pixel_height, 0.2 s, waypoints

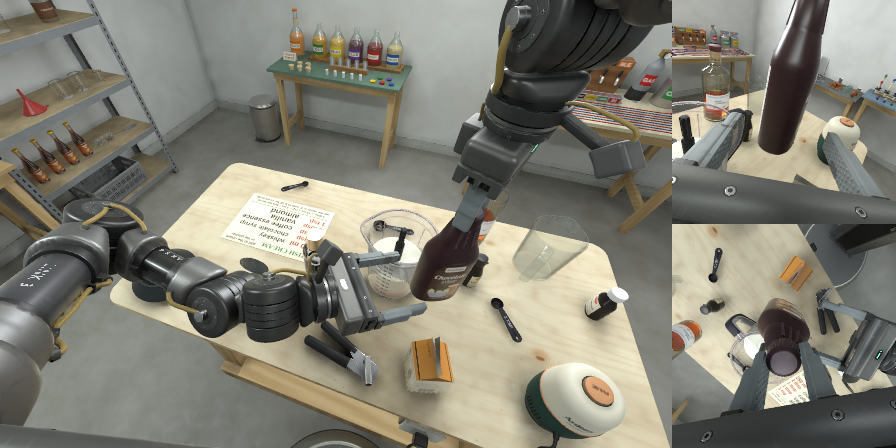R 173 269 257, -1 100 0, -68 0 -73, 32. L 108 410 238, 94 17 28, 28 1 -96, 86. Base. Head 5 49. Camera 693, 0 75 66, 100 0 0

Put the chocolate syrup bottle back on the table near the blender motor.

R470210426500500500493 L402281283 B500500494
